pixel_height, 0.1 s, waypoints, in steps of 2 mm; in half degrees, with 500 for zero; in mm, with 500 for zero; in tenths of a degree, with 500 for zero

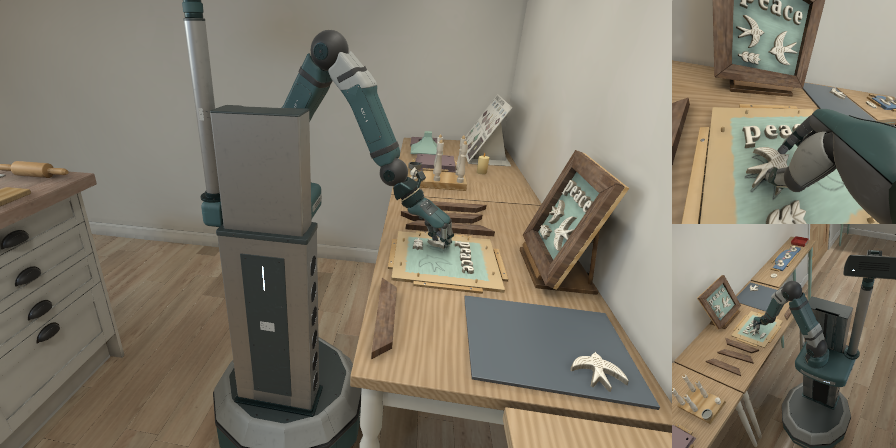R 297 537 1042, 29 93 21, 60 -1 -80, 16, tips 15 24 125, 15 65 126, 6 45 63. Base. Camera 1432, 0 42 91, 100 -1 0

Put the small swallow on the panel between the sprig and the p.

R440242445500499501485t500507499i501493499m500500500 B500500500
